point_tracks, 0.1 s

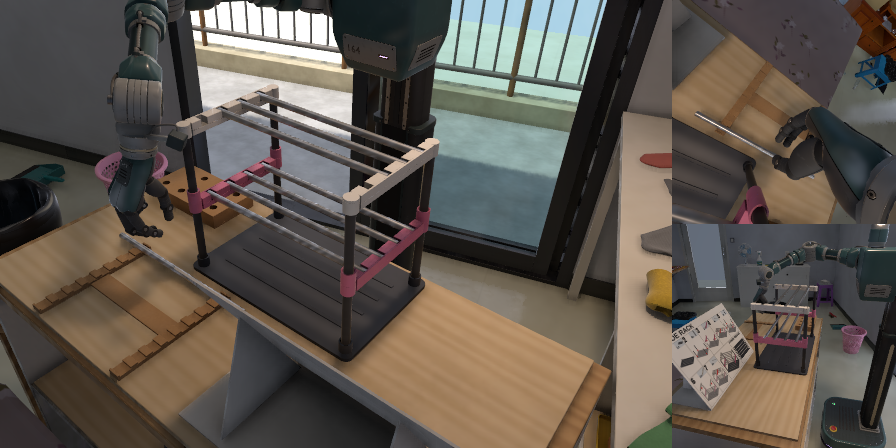R -313 -3 1018, 26 56 79, -59 74 -32, 19, tips 15 30 124, 24 63 126, 7 64 125, -10 40 66, -21 39 59. Base. Camera 1536, 2 -82 -58
0: (122.2, 179.9, 0.924)
1: (167.0, 213.3, 1.025)
2: (152.1, 229.3, 1.012)
3: (0.015, 0.030, 0.124)
4: (0.024, 0.063, 0.126)
5: (0.007, 0.064, 0.125)
6: (-0.010, 0.040, 0.066)
7: (-0.021, 0.039, 0.059)
base: (0.000, 0.000, 0.000)

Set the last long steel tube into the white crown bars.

0: (118.0, 202.4, 0.960)
1: (161.4, 232.2, 1.062)
2: (147.1, 248.0, 1.049)
3: (0.015, 0.031, 0.124)
4: (0.024, 0.064, 0.126)
6: (-0.010, 0.040, 0.065)
